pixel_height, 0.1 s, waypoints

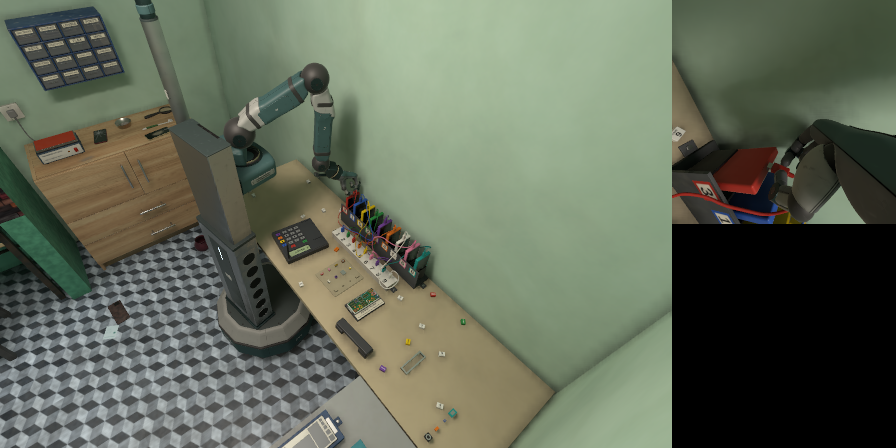R 101 1072 1204, 36 87 -35, 74 -4 67, 2, tips 17 34 107, 19 57 107, 7 45 63. Base. Camera 1249, 1 73 69, 100 -1 0

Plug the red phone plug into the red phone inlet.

R354192182500502500498t502514492i503488493m500499500 B500500500
